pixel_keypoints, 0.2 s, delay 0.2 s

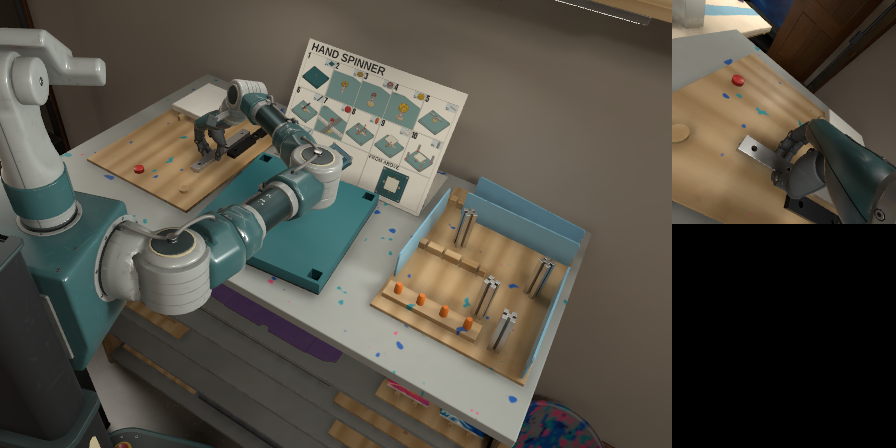R -313 -178 1367, -10 73 68, -85 -42 33, 18, tips 15 28 124, 23 61 126, 6 62 125, -10 40 63, -21 40 57. Base. Camera 1708, 9 -72 -68

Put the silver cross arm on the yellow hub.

R376308463382376467376370465t503532487i497483493m500485493r500500496l500500498 B500500500
